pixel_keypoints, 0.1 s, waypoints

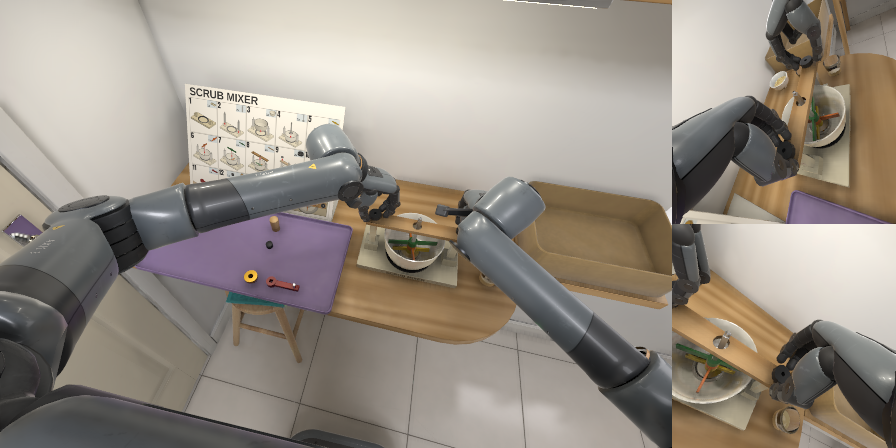R 271 10 701, 1 61 79, 28 -76 58, 31, tips 16 24 124, 26 71 125, 6 70 125, -14 43 57. L 89 -24 730, -2 62 78, -91 31 -27, 29, tips 17 -24 123, 26 -69 124, 6 -69 124, -13 -42 57. Base. Head 11 53. Camera 714, 0 -61 -80

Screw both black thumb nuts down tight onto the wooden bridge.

R645448499631521497621489503t500497500i500502500m500502500r500497507 L546423500532492491546472510t500503500i500497500m500497500r500501506 B500500500 E499500
